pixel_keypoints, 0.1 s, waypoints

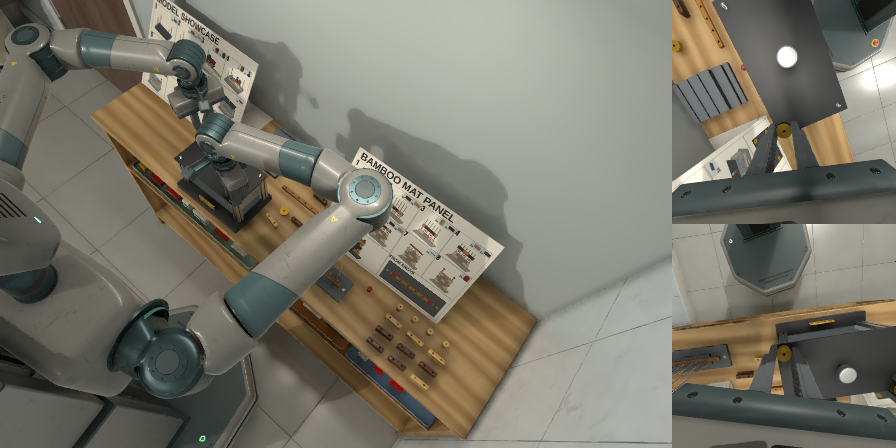R -266 -70 1120, -8 44 89, -56 -76 32, 24. L -360 -255 1204, -9 44 89, -81 48 -32, 24. Base. Camera 1141, 9 -44 -89

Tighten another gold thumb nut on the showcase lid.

R391420500394466500400450501 L363319500366359508377366492 B500500500
